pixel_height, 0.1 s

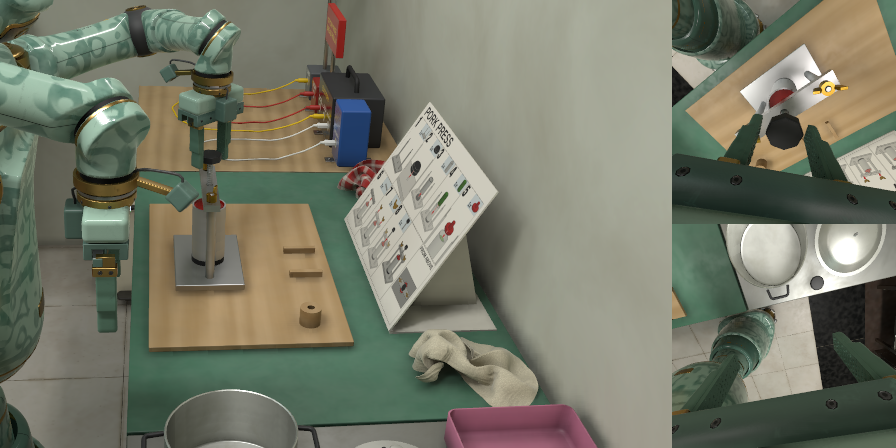R -212 577 938, 0 100 0, 17 0 -99, 110. L -165 646 1522, 0 100 0, 62 0 79, 50. Base. Camera 875, 4 45 89, 100 -8 0

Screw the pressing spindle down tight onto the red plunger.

R109292298 L209155229500439499500 B500500500
